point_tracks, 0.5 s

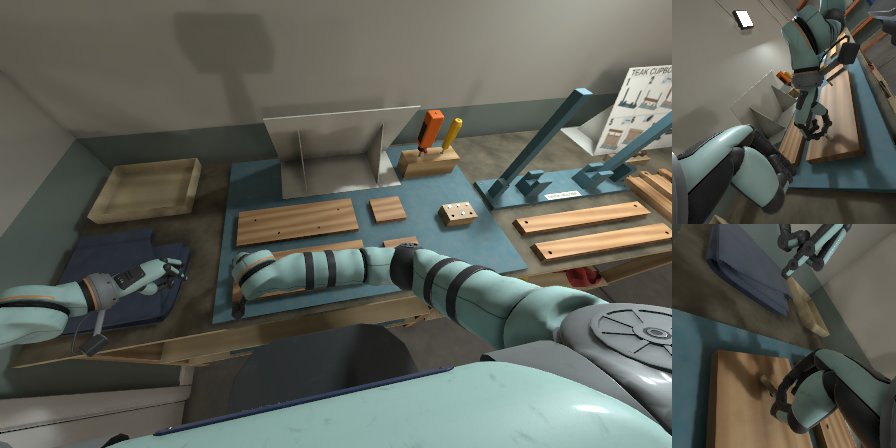R -216 126 589, 3 46 89, -76 -56 32, 0, tips 14 35 91, 16 45 93, 6 36 62. L -340 120 498, 20 32 93, -61 78 -14, 0, tips 18 -37 68, 15 -39 104, 5 -37 62. Base. Head -10 52. Camera 597, 1 -56 -83
0: (233.1, 256.1, 0.483)
1: (255.5, 273.3, 0.586)
2: (250.6, 268.5, 0.593)
3: (0.014, 0.035, 0.091)
4: (0.016, 0.045, 0.093)
5: (0.006, 0.036, 0.062)
10: (124.1, 270.2, 0.386)
11: (178.8, 280.6, 0.496)
12: (185.1, 273.3, 0.499)
13: (0.018, -0.037, 0.068)
14: (0.015, -0.039, 0.104)
15: (0.005, -0.037, 0.062)
base: (0.000, 0.000, 0.000)
head: (-0.176, 0.908)

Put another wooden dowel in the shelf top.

0: (228.3, 253.4, 0.470)
1: (250.9, 276.2, 0.567)
2: (244.3, 269.0, 0.577)
3: (0.014, 0.025, 0.091)
4: (0.015, 0.054, 0.092)
5: (0.005, 0.036, 0.062)
13: (0.018, -0.038, 0.068)
14: (0.014, -0.040, 0.105)
15: (0.005, -0.037, 0.063)
head: (-0.173, 0.907)
